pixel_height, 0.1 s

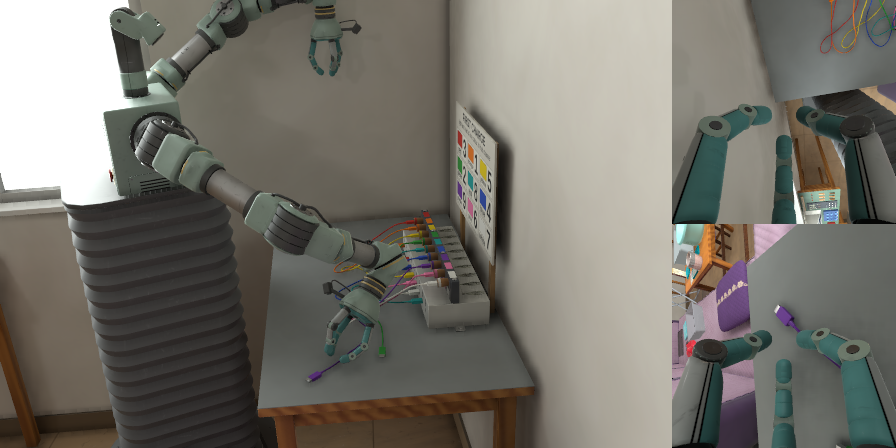R -59 857 1289, -56 65 -52, 47 76 45, 30, tips 0 -23 146, 20 11 146, -20 11 147. L -46 375 2043, 0 100 0, 37 0 -93, 30, tips 0 23 147, 20 -11 147, -20 -11 147. Camera 902, -3 39 92, 100 7 0

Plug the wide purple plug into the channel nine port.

R331353043500500500500i501500500m500500500 L328069528500500500501t500500500i501500500m500500500
